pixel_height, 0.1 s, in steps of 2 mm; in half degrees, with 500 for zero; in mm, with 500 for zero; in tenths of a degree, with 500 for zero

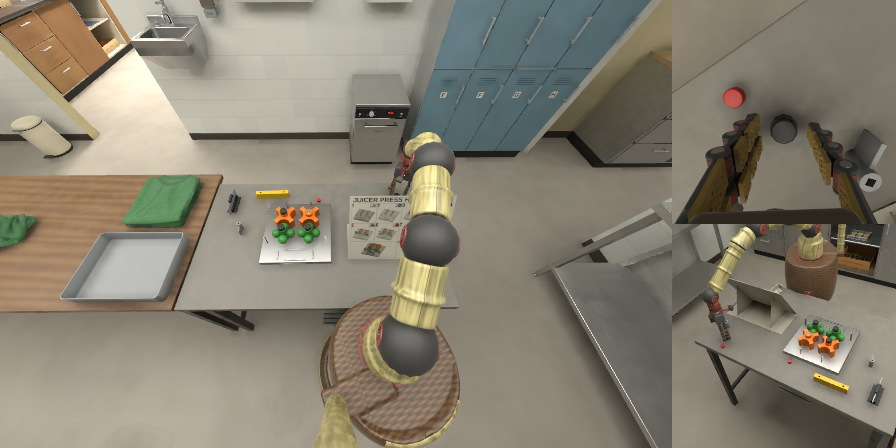R 328 904 788, 0 100 0, 88 0 -48, 51. Base. Camera 1739, 0 84 55, 100 0 0

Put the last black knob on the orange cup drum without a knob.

R397193412500499500470 B500500500
